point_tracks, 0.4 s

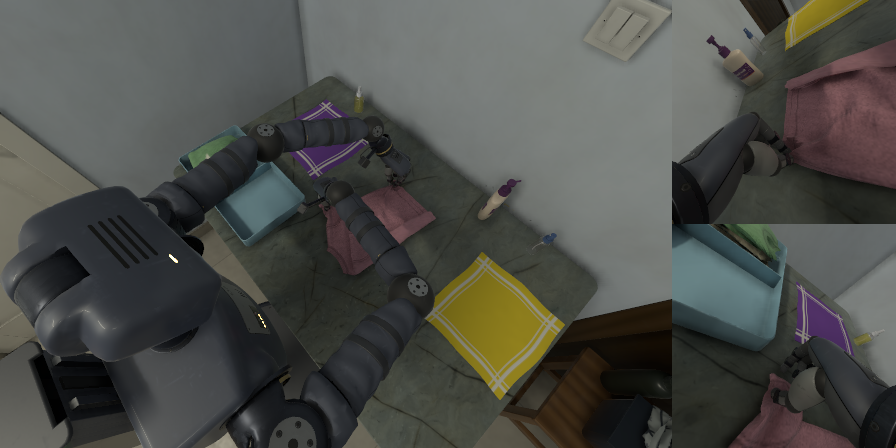R -41 -70 992, 2 44 90, -42 -81 41, 16, tips 15 25 125, 15 68 126, 6 44 74, -10 40 66, -21 39 59. L 194 -138 1019, 1 44 90, -91 -37 19, 0, tips 15 -40 125, 16 -53 126, 6 -45 63, -10 -43 56, -22 -42 51. Base. Camera 876, -2 -44 -90
0: (320.0, 181.2, 0.884)
1: (324.7, 206.0, 0.984)
2: (320.4, 197.4, 0.999)
3: (0.015, 0.025, 0.125)
4: (0.015, 0.068, 0.126)
5: (0.006, 0.044, 0.074)
6: (-0.010, 0.040, 0.066)
7: (-0.021, 0.039, 0.059)
10: (398.8, 159.8, 0.911)
11: (389.7, 181.1, 1.020)
12: (395.3, 183.1, 1.017)
13: (0.015, -0.040, 0.125)
14: (0.016, -0.053, 0.126)
15: (0.006, -0.045, 0.063)
16: (-0.010, -0.043, 0.056)
17: (-0.022, -0.042, 0.051)
base: (0.000, 0.000, 0.000)

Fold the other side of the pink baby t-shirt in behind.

0: (320.2, 181.8, 0.887)
1: (324.8, 206.3, 0.988)
2: (320.6, 198.1, 1.002)
3: (0.016, 0.026, 0.125)
10: (398.8, 159.8, 0.911)
11: (389.7, 181.1, 1.021)
12: (395.3, 183.1, 1.017)
13: (0.022, -0.084, 0.099)
14: (0.027, -0.010, 0.098)
16: (-0.011, -0.042, 0.056)
17: (-0.022, -0.041, 0.051)
